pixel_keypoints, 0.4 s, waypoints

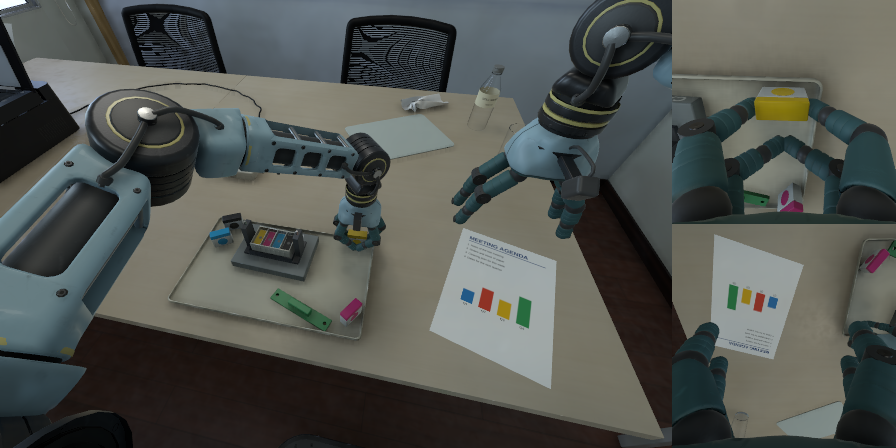R 241 -15 400, 0 67 75, -98 -15 13, 112, tips 19 -66 131, 19 66 131, -19 66 131, -19 -66 131. L 48 39 646, 0 67 75, 98 13 -12, 37, tips 19 25 130, 19 -28 132, -19 -4 124, -19 5 124. Base. Camera 551, 0 -67 -75

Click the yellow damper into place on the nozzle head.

R721367499722493499623473499 L502414379512484407492488387t500466484i500551468m500524484r500477484 B500500500
